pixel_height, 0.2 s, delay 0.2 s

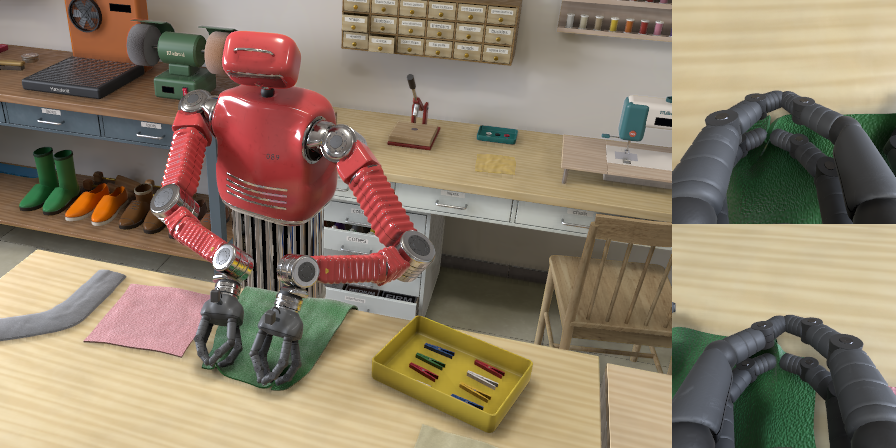R -249 1045 1246, -12 56 -82, -99 1 15, 0, tips 18 -4 147, 18 5 148, -18 2 142, -18 -15 143. L -128 1048 1200, -26 75 -60, -92 0 40, 0, tips 19 3 147, 18 -6 148, -18 -23 144, -18 -5 142. Camera 1074, 1 49 87, 100 -2 0

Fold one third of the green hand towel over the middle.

R206364041495480501500t500529481i500458468m500474482r500531483 L261380038500504501500t500469479i500545466m500531486r500471477
